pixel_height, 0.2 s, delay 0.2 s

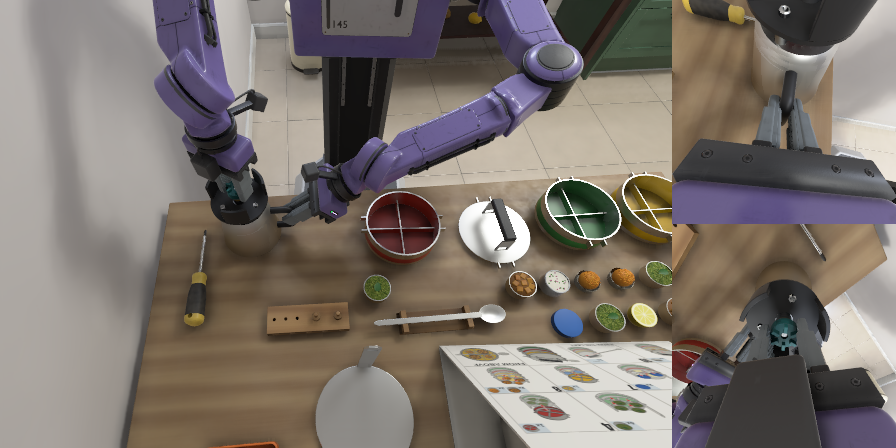R -171 514 368, 0 100 0, -89 0 46, 32. L -85 613 374, -76 64 -8, -10 0 99, 14. Base. Camera 674, 1 87 50, 100 -1 0

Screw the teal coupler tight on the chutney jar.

R234187160500629500468 L290213061500500500487
